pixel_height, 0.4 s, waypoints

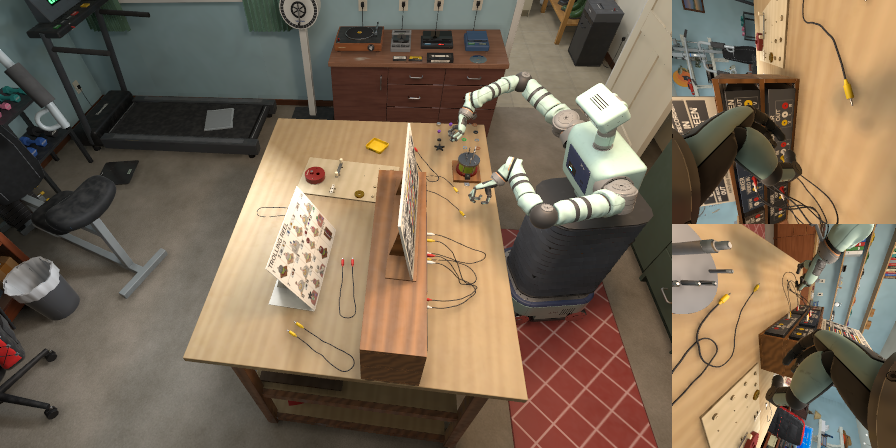R 459 1197 1537, -70 72 -1, 1 0 -100, 10, tips 15 23 91, 14 55 92, 6 36 62. L 529 1274 1177, -20 78 -59, 94 -1 -33, 10, tips 15 -24 91, 14 -56 92, 5 -37 62. Base. Camera 1413, -5 76 65, 100 6 0

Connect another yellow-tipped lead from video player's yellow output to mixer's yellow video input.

R448137216500500500499t499500501i500500500m500500500 L470202112505451500500t500500500i500500500m500500500 B500500500
